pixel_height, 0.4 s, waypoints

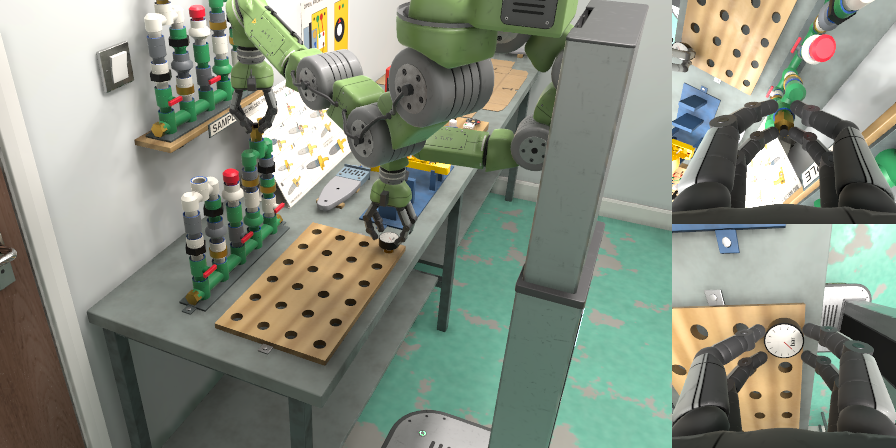R 128 854 1337, 0 100 0, 90 0 -44, 41, tips 18 -28 147, 18 29 147, -18 29 147, -18 -29 147. L -184 591 1388, -1 100 1, -100 -1 -7, 13, tips 18 14 146, 18 -14 146, -18 -14 147, -18 14 148. Base. Camera 904, 0 53 85, 100 0 0

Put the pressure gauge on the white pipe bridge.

R389239032500500500475t500517495i500476492m500476492r500523492 L255125307499500499499t500500500i500500500m500500500r500501501 B500500500
